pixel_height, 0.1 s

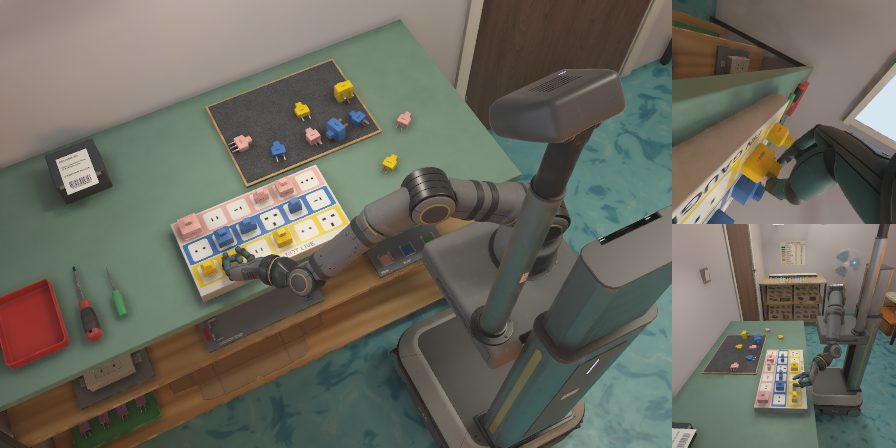R -268 1343 745, -44 34 83, -88 0 -47, 7, tips 13 24 104, 14 53 106, 4 34 54. Base. Camera 1415, -2 85 52, 100 3 0

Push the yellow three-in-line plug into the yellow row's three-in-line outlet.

R230246099498501499508t500494500i499506500m501501502 B500500500
